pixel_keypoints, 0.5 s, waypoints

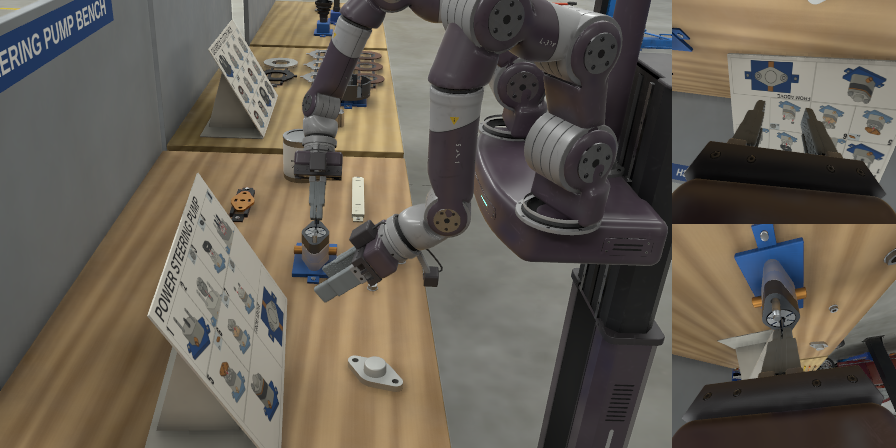R -39 -21 1377, -4 99 -15, 100 4 -2, 1. L -10 89 1079, -76 49 42, -19 45 -87, 52. Base. Camera 729, 2 -89 -46

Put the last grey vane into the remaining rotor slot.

R481400503475487503483486503 L553528500 B500500500
